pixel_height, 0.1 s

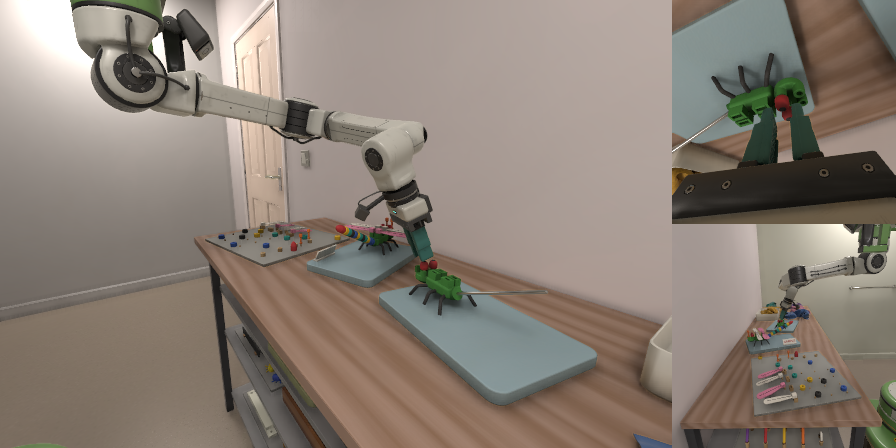R 180 209 618, 38 92 9, -20 -1 98, 20. Base. Camera 325, 0 23 97, 100 1 0

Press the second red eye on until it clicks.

R422252113495500518500 B500500500
